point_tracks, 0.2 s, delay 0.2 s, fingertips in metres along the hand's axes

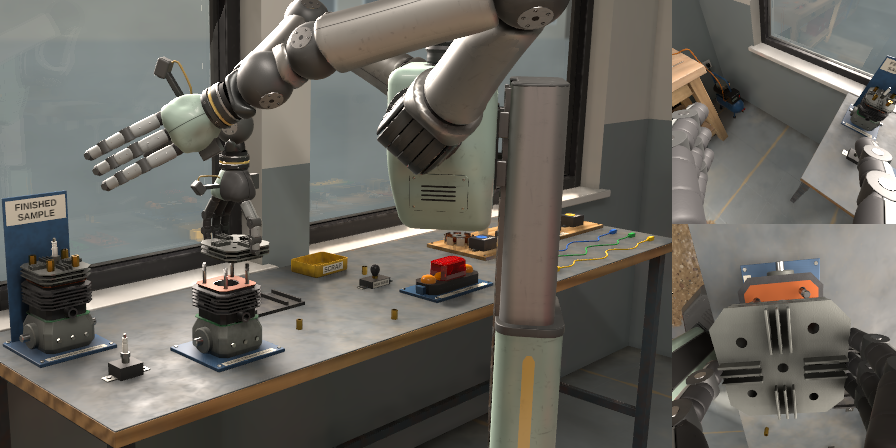R -203 33 1824, -2 98 22, -70 -17 70, 106, tips 0 -63 145, 23 61 147, 0 61 147, -23 61 147. L -291 -91 1278, -85 43 31, 24 -21 95, 126, tips 0 76 145, 23 -74 147, 0 -74 147, -23 -74 147. Base. Camera 661, 1 -98 -22
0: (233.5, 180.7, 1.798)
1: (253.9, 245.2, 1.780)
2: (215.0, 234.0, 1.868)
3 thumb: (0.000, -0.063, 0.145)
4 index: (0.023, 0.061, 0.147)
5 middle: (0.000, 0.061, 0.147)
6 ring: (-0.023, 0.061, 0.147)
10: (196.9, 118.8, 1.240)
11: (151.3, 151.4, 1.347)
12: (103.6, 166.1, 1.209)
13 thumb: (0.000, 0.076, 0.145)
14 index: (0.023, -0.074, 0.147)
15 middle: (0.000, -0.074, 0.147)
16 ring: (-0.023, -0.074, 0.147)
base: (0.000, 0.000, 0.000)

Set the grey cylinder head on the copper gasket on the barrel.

0: (224.4, 184.6, 1.785)
1: (242.7, 248.9, 1.772)
2: (208.3, 238.9, 1.849)
3 thumb: (0.000, -0.034, 0.146)
4 index: (0.023, 0.044, 0.148)
5 middle: (0.000, 0.047, 0.148)
6 ring: (-0.023, 0.045, 0.148)
10: (196.5, 119.2, 1.240)
11: (150.9, 151.8, 1.346)
12: (103.1, 166.5, 1.208)
